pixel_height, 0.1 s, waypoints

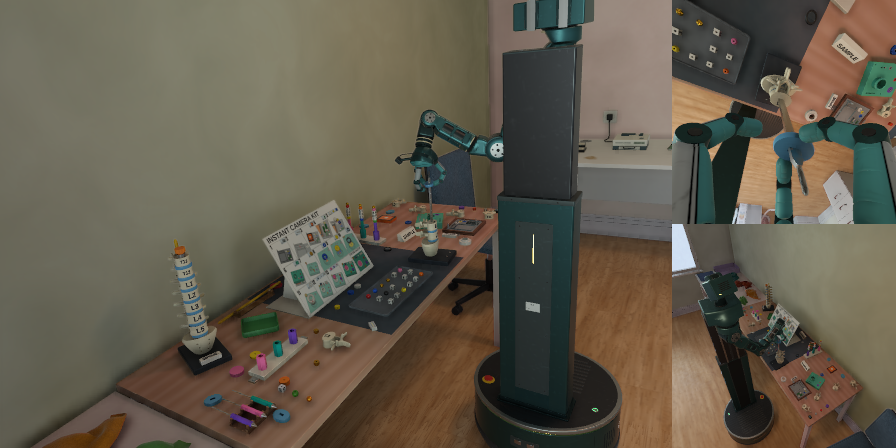R 281 542 1830, 9 99 11, 63 -14 77, 44, tips 0 -36 141, 24 14 137, -24 14 137. Base. Camera 841, -4 33 94, 99 12 0

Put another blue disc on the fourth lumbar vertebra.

R428189286514500488485t500500499i496497498m504497498 B501500500
